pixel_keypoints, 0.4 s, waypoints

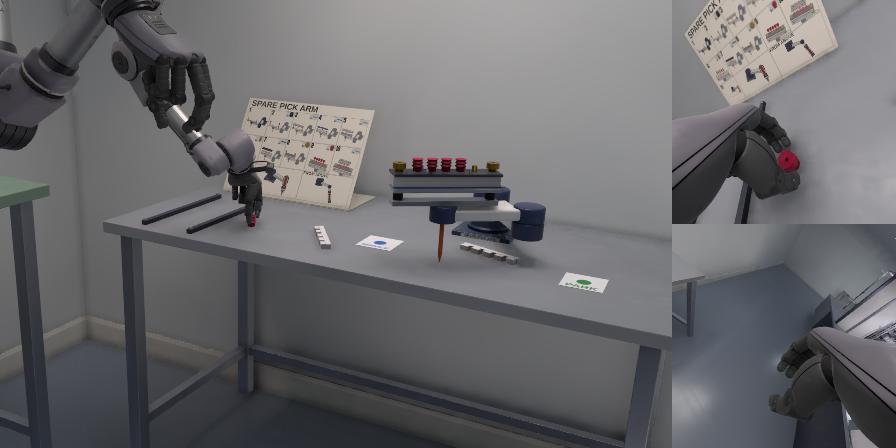R -204 -134 987, -3 96 28, 89 15 -44, 32, tips 15 23 124, 23 71 125, 5 71 125, -11 40 66, -27 37 59. L -215 -22 1955, -3 96 28, -12 28 -95, 37, tips 15 -21 124, 23 -73 125, 5 -73 125, -11 -40 66, -27 -38 60. Base. Camera 564, 3 -96 -28

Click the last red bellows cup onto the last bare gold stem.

R339201500325341501359347499t500499500i500499500m500500500r500501499l500500500 L416418500413490502418482498t500495500i500505500m500505500r500500499l500500499 B500500500
